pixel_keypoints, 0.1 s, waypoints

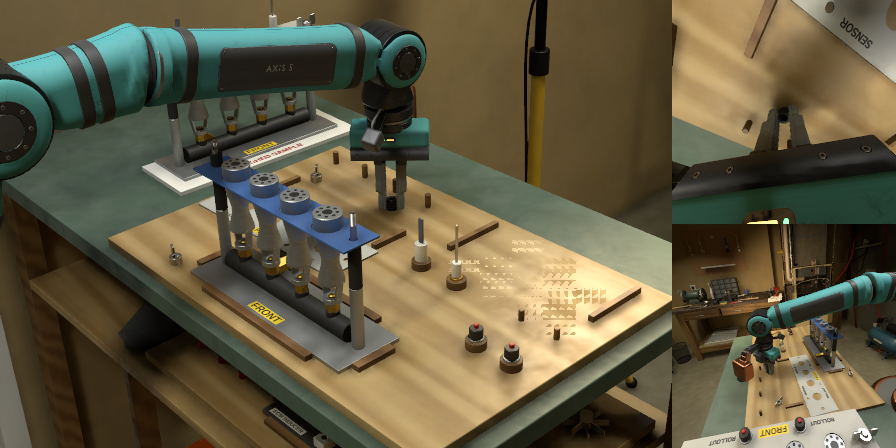R 82 -36 1560, 5 88 48, -99 0 10, 15. Camera 1608, -5 -87 -48

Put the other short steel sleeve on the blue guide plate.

R545312450555431453540431452
